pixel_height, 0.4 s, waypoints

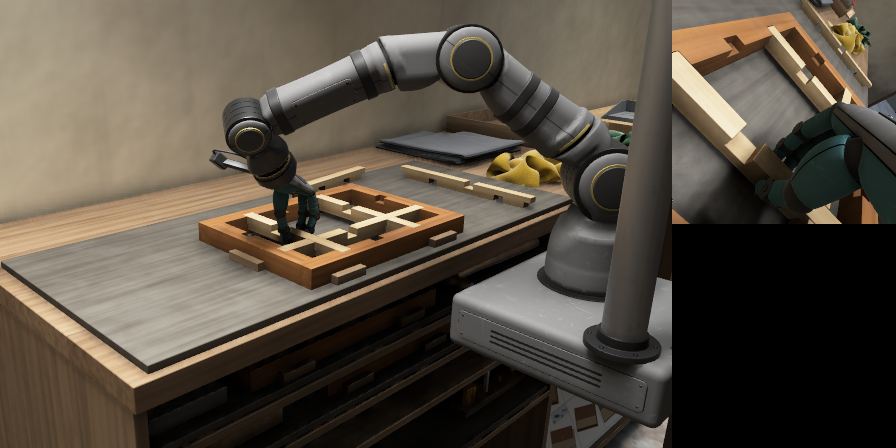R -58 377 1053, 0 100 1, 68 0 74, 15, tips 14 24 105, 18 51 105, 4 51 105. Base. Camera 415, 1 32 95, 100 -2 0

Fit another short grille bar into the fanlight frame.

R293232039500500500510t500493500i500507500m500508500 B500500500
